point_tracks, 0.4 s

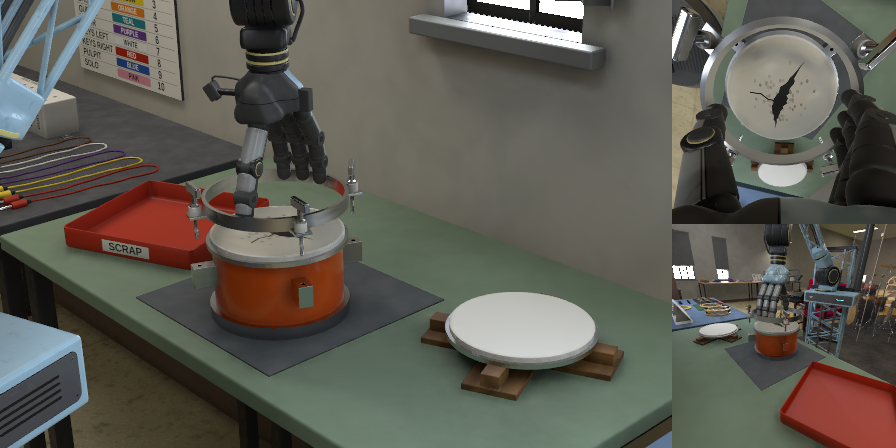R -88 -55 1627, 4 92 39, 43 -37 83, 152, tips 0 -91 176, 30 84 180, 0 87 178, -30 84 179. Camera 1555, -3 -93 -37
0: (269.5, 105.8, 1.581)
1: (245.1, 206.2, 1.556)
2: (301.0, 166.1, 1.698)
3: (0.000, -0.091, 0.176)
4: (0.030, 0.084, 0.180)
5: (0.000, 0.087, 0.178)
6: (-0.030, 0.084, 0.179)

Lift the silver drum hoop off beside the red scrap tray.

0: (269.1, 98.0, 1.577)
1: (244.5, 198.4, 1.552)
2: (300.7, 159.2, 1.694)
3: (0.000, -0.119, 0.160)
4: (0.030, 0.105, 0.170)
6: (-0.030, 0.105, 0.170)
